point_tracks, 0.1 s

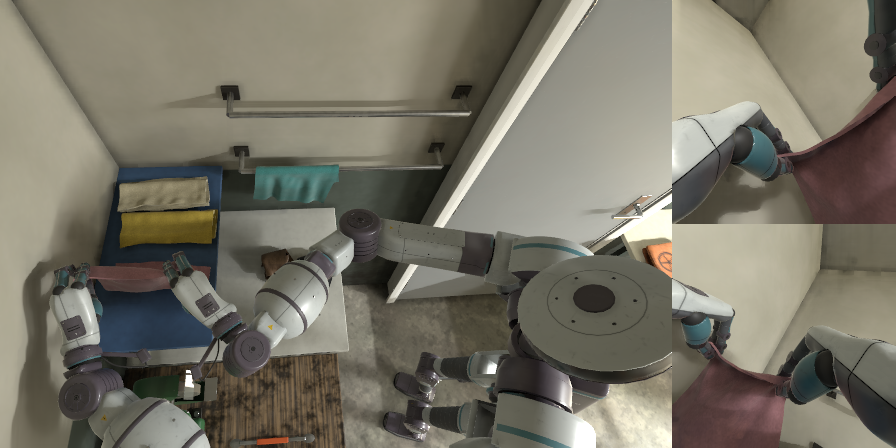R -356 95 884, -61 -44 66, -18 -73 -66, 0, tips 22 48 154, 30 65 155, 5 61 154. L -546 105 862, -41 -53 74, 10 78 62, 0, tips 21 -46 154, 31 -64 155, 6 -59 154. Base. Camera 2227, 8 -48 -87
0: (194.1, 296.7, 0.805)
1: (175.2, 269.1, 0.891)
2: (171.2, 263.1, 0.877)
3: (0.022, 0.048, 0.154)
4: (0.030, 0.065, 0.155)
5: (0.005, 0.061, 0.154)
10: (76.6, 311.2, 0.773)
11: (82.6, 275.4, 0.868)
12: (78.1, 268.9, 0.856)
13: (0.021, -0.046, 0.154)
14: (0.031, -0.064, 0.155)
15: (0.006, -0.059, 0.154)
base: (0.000, 0.000, 0.000)

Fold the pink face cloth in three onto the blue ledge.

0: (193.9, 302.5, 0.808)
1: (176.0, 275.5, 0.895)
2: (171.9, 269.5, 0.883)
3: (0.024, 0.078, 0.142)
4: (0.028, 0.044, 0.147)
5: (0.006, 0.052, 0.150)
10: (77.7, 316.8, 0.777)
11: (84.0, 281.5, 0.873)
12: (79.5, 274.9, 0.861)
13: (0.025, -0.078, 0.141)
14: (0.028, -0.042, 0.146)
15: (0.006, -0.051, 0.149)
